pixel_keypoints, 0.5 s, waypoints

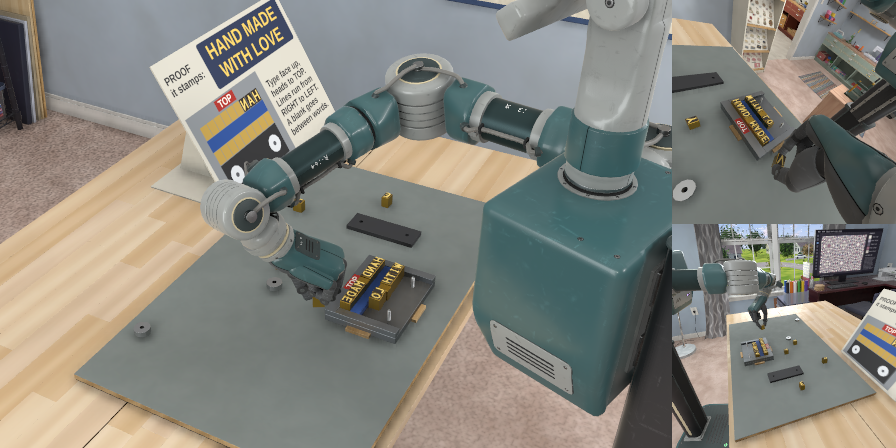R -25 101 1230, 1 68 74, 100 -1 -1, 6, tips 15 31 124, 16 60 125, 7 45 64, -10 41 58, -22 41 52. Camera 885, 0 -82 -58

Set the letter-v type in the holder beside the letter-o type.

R524521531527601528538607522t501506499i502493498m500500500r500500500l501499500
